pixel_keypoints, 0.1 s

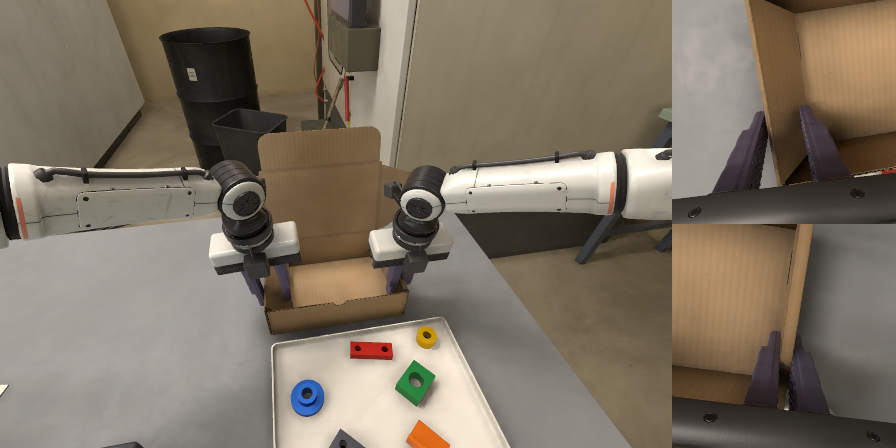R 118 130 640, -2 67 74, 99 -11 13, 9. L -114 132 597, 5 68 73, 98 -16 8, 35. Base. Head -10 40. Camera 534, 0 -77 -64

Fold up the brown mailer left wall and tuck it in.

R568546508552602506563599505 L430558511456610513424616508 E500500
